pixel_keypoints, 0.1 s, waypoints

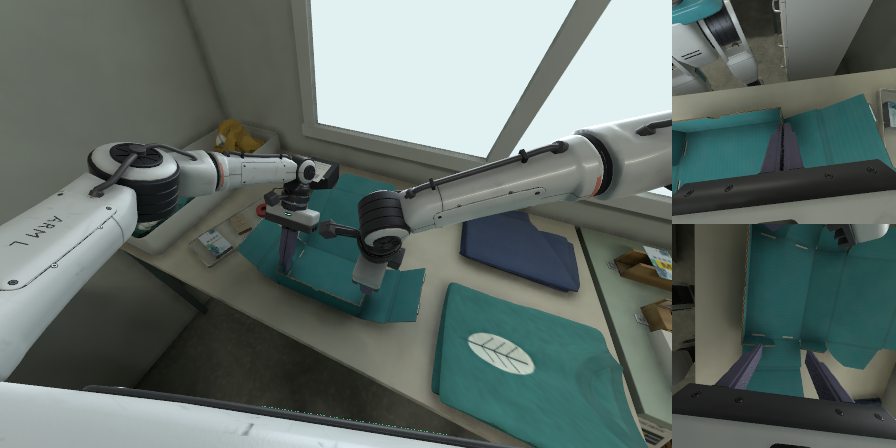R 87 112 523, 10 46 88, 38 -84 39, 80. L -139 112 608, -21 93 30, -92 -29 25, 2. Base. Head 7 49. Camera 579, 0 -66 -75

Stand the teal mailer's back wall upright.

R537556540528608532540551531 L455500500439555510459567493 B500500500 E500499
